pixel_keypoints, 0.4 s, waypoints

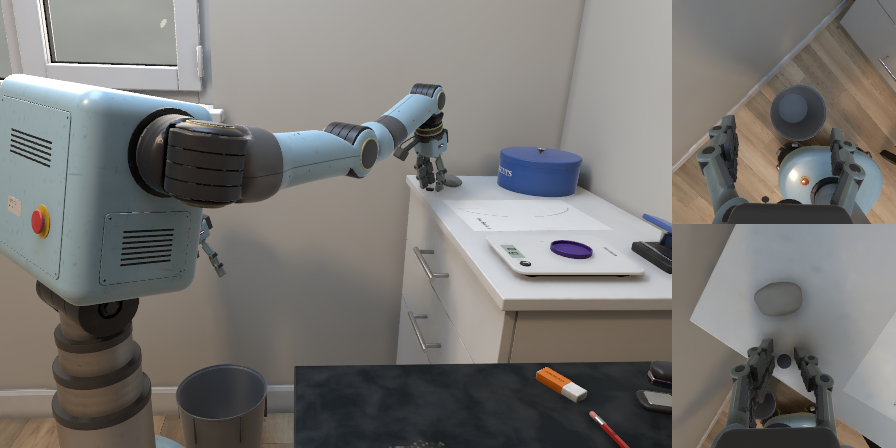R 244 -98 1350, 17 79 58, 61 38 -70, 28. L -333 114 1390, 16 83 54, 75 25 -61, 104. Camera 1181, 3 -94 -33

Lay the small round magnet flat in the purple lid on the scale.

R592379502590438499601446504 L357507500
